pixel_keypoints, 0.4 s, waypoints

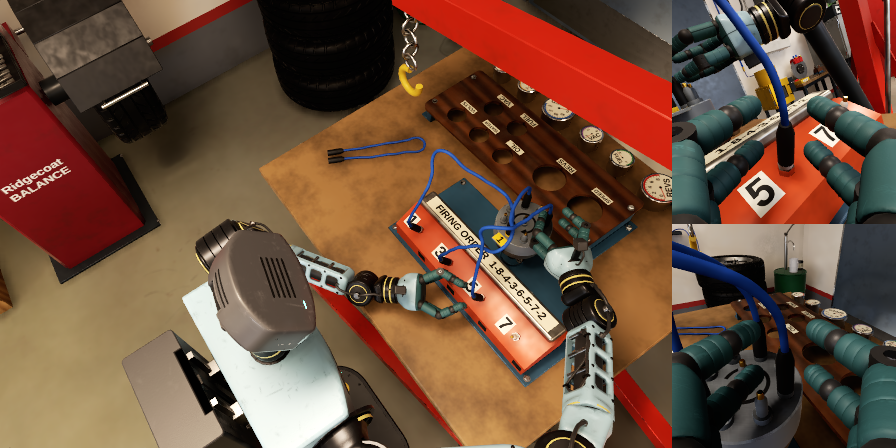R 446 -7 1087, -4 -80 59, 99 -12 -8, 30, tips 18 -23 131, 19 23 131, -19 23 131, -19 -23 131. L 266 153 1144, 92 2 -39, -7 99 -13, 30, tips 18 23 131, 19 -23 131, -19 -23 131, -19 23 131. Base. Camera 1215, -12 -50 -86

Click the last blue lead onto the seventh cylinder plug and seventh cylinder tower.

R730623467699541463727536463t500500500i500500500m500500500r500499500 L536566512586598530590562530t500500500i500500500m500500500r500500500 B500500500
